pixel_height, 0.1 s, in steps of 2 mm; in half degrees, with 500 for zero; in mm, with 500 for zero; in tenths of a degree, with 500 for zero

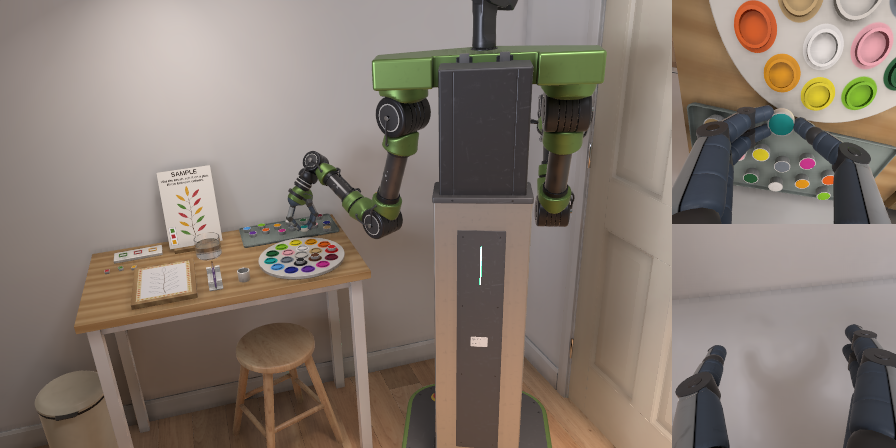R 703 590 2180, 20 12 97, 3 -99 12, 126, tips 0 -75 146, 12 74 147, -12 74 147. L -182 884 2036, 0 100 1, -92 1 -39, 21, tips 0 18 144, 12 -20 146, -12 -20 146. Base. Camera 1746, -3 40 92, 100 7 0

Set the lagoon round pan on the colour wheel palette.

R542118578t500500500i500500500m500500500 L290233431500500500485t500489496i500509497m500510497 B500500500
